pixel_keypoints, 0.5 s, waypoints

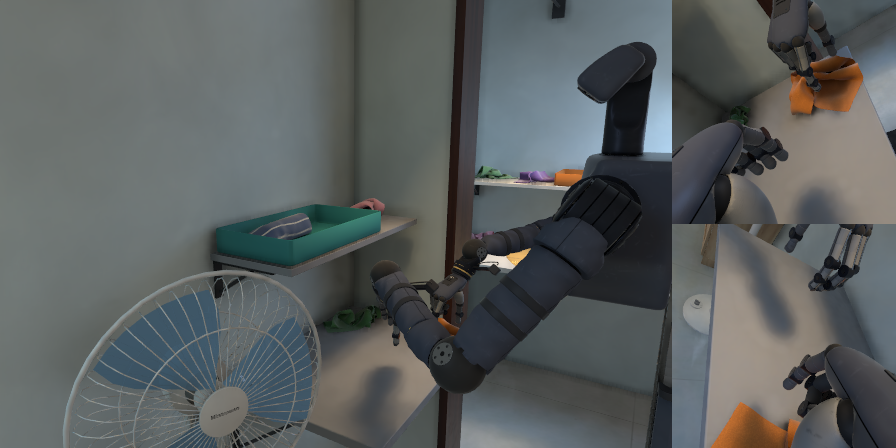R 319 282 1401, 0 98 21, -89 9 -44, 44, tips 15 7 125, 15 88 126, 6 43 75, -10 40 66, -21 39 60. L 160 275 1245, 3 96 29, -26 28 -92, 72, tips 15 -3 125, 21 -90 126, 4 -90 125, -13 -91 122, -28 -92 108. Base. Camera 1419, 0 -98 -21

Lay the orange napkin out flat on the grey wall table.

R607615503616670502595676502t500500500i500500500m500500500r500500500l500500500 L561594500559673497564645503t500501500i500500500m500500500r500499500l500500500 B500500500
